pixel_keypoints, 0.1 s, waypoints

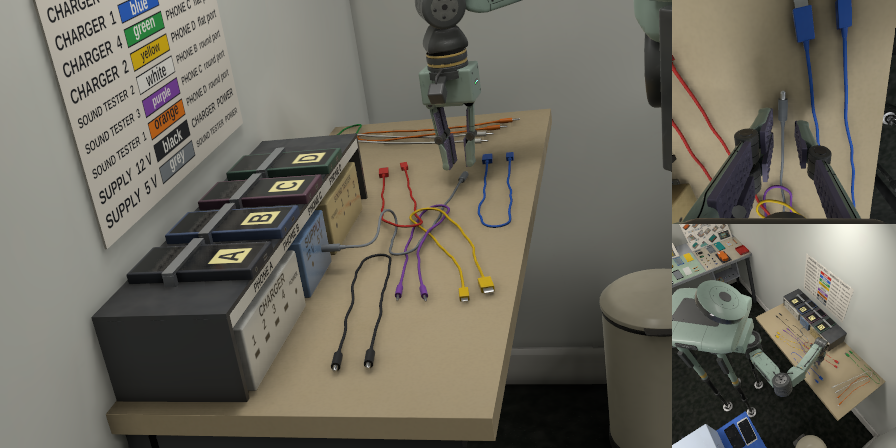R 200 -112 1536, 17 91 38, 91 0 -40, 21. Base. Camera 1360, -17 -91 -38

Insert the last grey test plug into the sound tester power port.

R613309504609415504635414504 B501500500
